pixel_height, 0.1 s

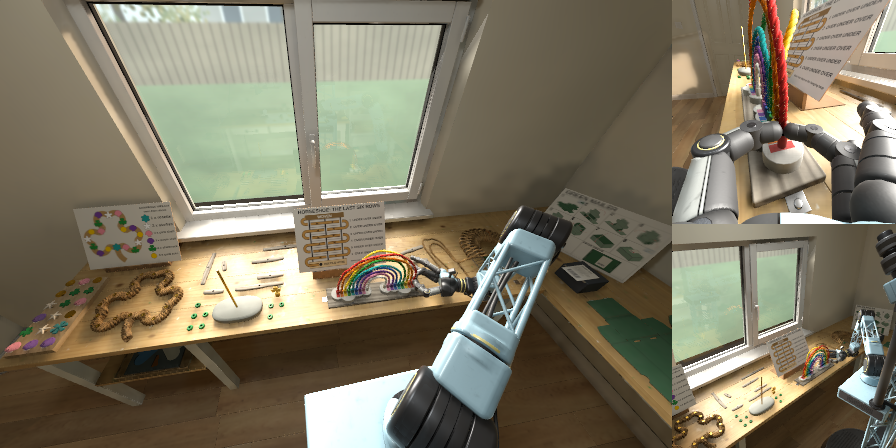R 349 840 608, -98 7 21, 21 0 98, 1, tips 0 -15 160, 30 102 173, 0 10 162, -30 103 173. Base. Camera 905, 0 65 76, 100 0 0

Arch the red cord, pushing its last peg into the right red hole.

R413279059500500500499t500510494i500504498m500483489r500503497 B500500500
